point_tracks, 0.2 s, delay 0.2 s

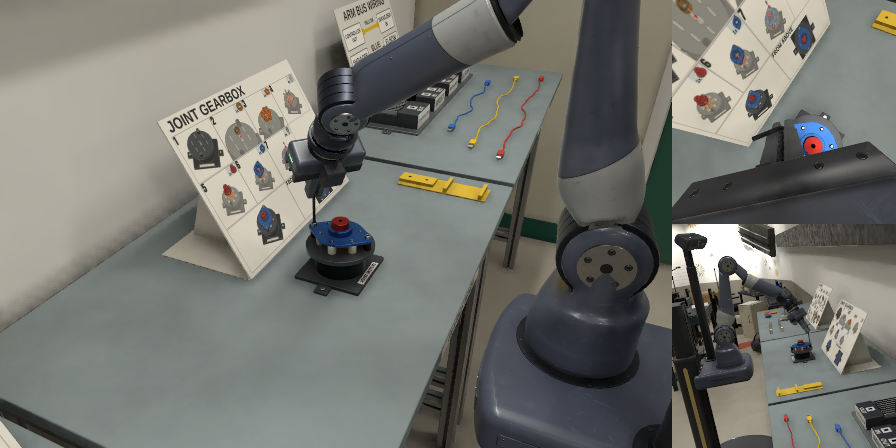R -36 -58 950, -21 47 86, 92 -21 33, 5. Base. Camera 584, 0 -86 -51
0: (327.4, 146.0, 0.847)
1: (306.3, 189.5, 0.946)
2: (320.2, 186.7, 0.954)
base: (0.000, 0.000, 0.000)

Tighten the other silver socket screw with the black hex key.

0: (315.0, 147.8, 0.844)
1: (307.4, 188.9, 0.950)
2: (319.4, 188.3, 0.952)
